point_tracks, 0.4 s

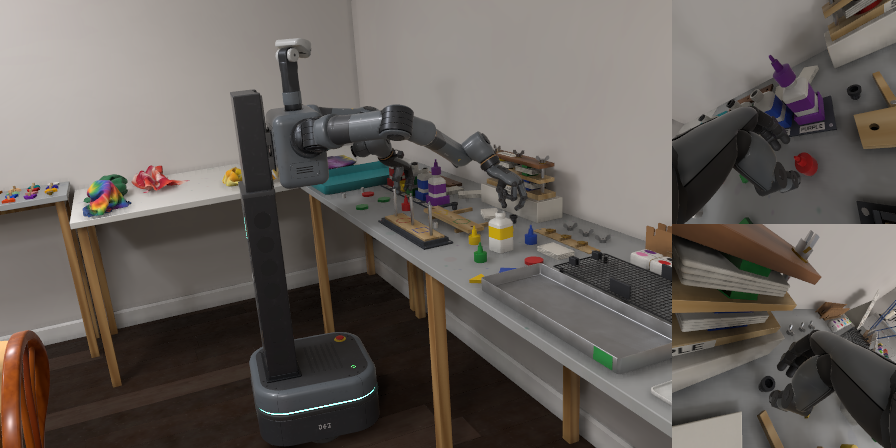R 566 -63 2077, 10 95 29, 76 11 -64, 31, tips 17 23 124, 26 70 125, 6 71 125, -13 40 67. L 245 -128 2340, 10 95 29, -64 29 -71, 43, tips 17 -17 123, 26 -76 125, 6 -76 124, -13 -40 66. Base. Camera 669, -10 -95 -29
0: (509.5, 167.1, 2.042)
1: (503.0, 202.7, 2.093)
2: (517.8, 204.1, 2.061)
3: (0.017, 0.023, 0.124)
4: (0.026, 0.070, 0.125)
5: (0.006, 0.071, 0.125)
6: (-0.013, 0.040, 0.067)
10: (400.1, 155.4, 2.305)
11: (397.4, 190.0, 2.318)
12: (407.3, 185.7, 2.363)
13: (0.017, -0.017, 0.123)
14: (0.026, -0.076, 0.125)
15: (0.006, -0.076, 0.124)
16: (-0.013, -0.040, 0.066)
base: (0.000, 0.000, 0.000)

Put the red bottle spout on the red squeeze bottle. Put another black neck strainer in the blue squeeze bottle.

0: (511.4, 174.9, 2.054)
1: (505.3, 210.2, 2.103)
2: (519.2, 211.6, 2.073)
3: (0.017, 0.026, 0.124)
4: (0.026, 0.068, 0.124)
5: (0.006, 0.068, 0.125)
6: (-0.014, 0.040, 0.066)
10: (402.6, 167.9, 2.315)
11: (400.1, 202.2, 2.329)
12: (409.5, 197.9, 2.372)
13: (0.017, -0.020, 0.123)
14: (0.026, -0.073, 0.125)
15: (0.006, -0.074, 0.124)
16: (-0.013, -0.040, 0.067)
